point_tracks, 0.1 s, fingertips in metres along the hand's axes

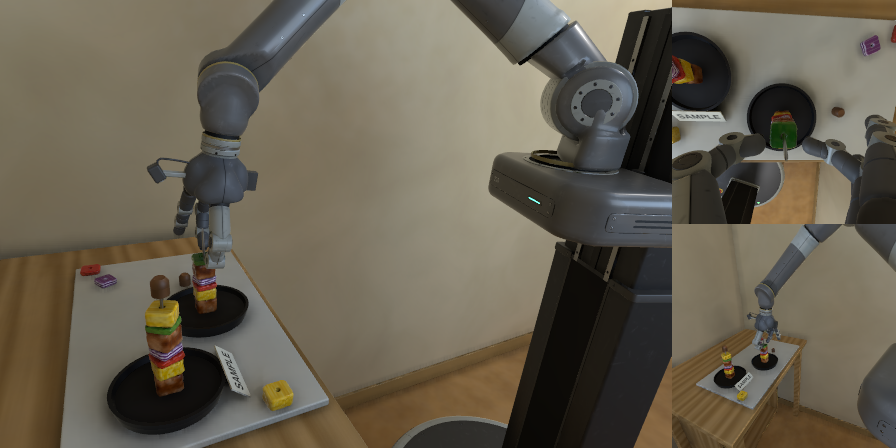R -219 52 717, -21 93 31, -44 -37 82, 44, tips 0 -35 158, 30 110 169, 0 33 160, -30 106 171. Base. Camera 443, 7 -93 -35
0: (214.6, 186.0, 0.680)
1: (209.8, 262.0, 0.691)
2: (202.5, 245.7, 0.743)
3 thumb: (0.000, -0.035, 0.158)
4 index: (0.030, 0.110, 0.169)
5 middle: (0.000, 0.033, 0.160)
6 ring: (-0.030, 0.106, 0.171)
base: (0.000, 0.000, 0.000)

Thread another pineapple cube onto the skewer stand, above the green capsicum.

0: (230.0, 178.3, 0.679)
1: (220.9, 254.8, 0.685)
2: (211.4, 237.9, 0.739)
3 thumb: (0.000, -0.037, 0.158)
4 index: (0.030, 0.122, 0.160)
5 middle: (0.000, 0.034, 0.160)
6 ring: (-0.030, 0.121, 0.160)
